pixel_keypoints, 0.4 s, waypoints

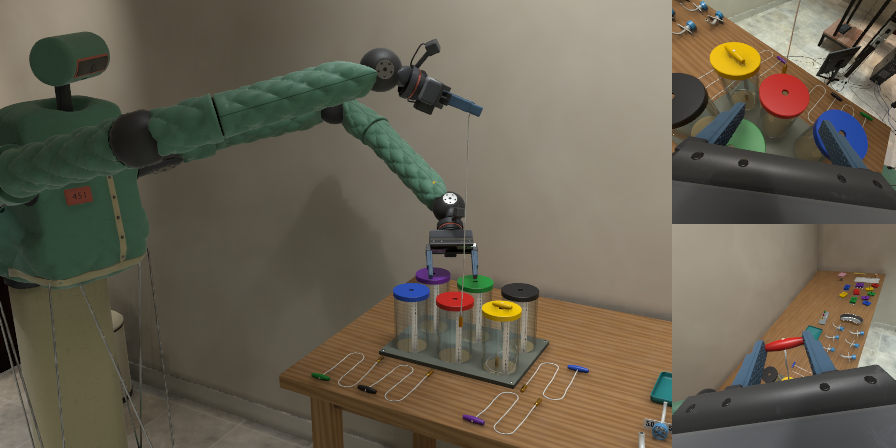R 281 -240 1594, 92 33 21, 10 30 -95, 49. L 295 125 1947, -4 81 -59, -100 1 8, 100. Camera 922, -4 -95 -31

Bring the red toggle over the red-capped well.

R576241507624270504631275510 L613514500591572500639572500
